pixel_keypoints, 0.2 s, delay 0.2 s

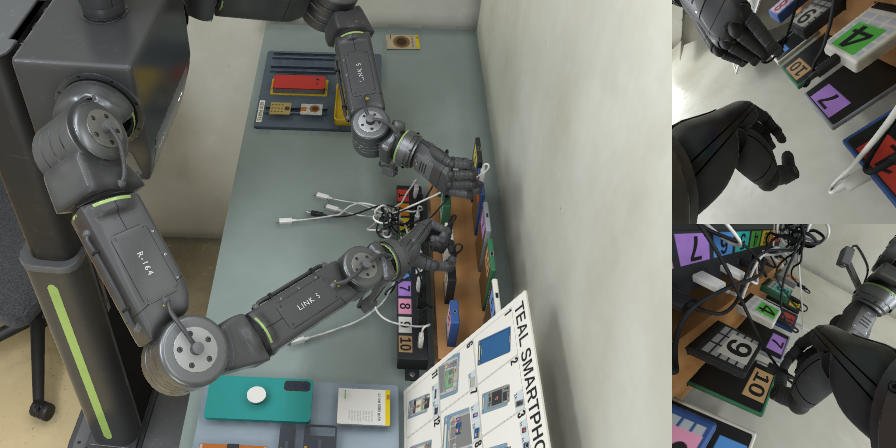R 198 50 1303, 96 23 18, 6 -76 65, 0, tips 15 29 90, 16 47 92, 6 37 55, -8 35 50, -18 34 45. L 243 -77 1339, 98 1 19, -13 -70 70, 6, tips 14 -26 90, 15 -53 92, 5 -37 62, -9 -34 55, -18 -32 50. Base. Camera 1109, 0 -71 -71

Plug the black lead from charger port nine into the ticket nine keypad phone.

R550523503620554503620540503t501502499i501496498m500500500r500500500l500500500 L575427500641421501646439499t500500500i500500499m500500500r500500499l501500499 B500500500
